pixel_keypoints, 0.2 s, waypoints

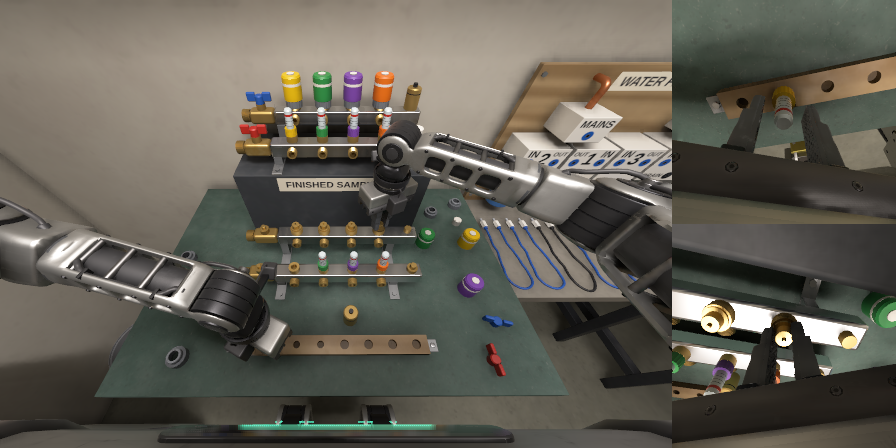R 106 -3 539, 0 63 77, 91 -32 27, 16. L -132 227 434, 0 64 77, 91 33 -27, 39. Base. Head 0 50. Camera 1333, 0 -64 -77

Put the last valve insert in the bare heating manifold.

R550451535538507532545503523 L413643504444682503419661503 B500500500 E500499
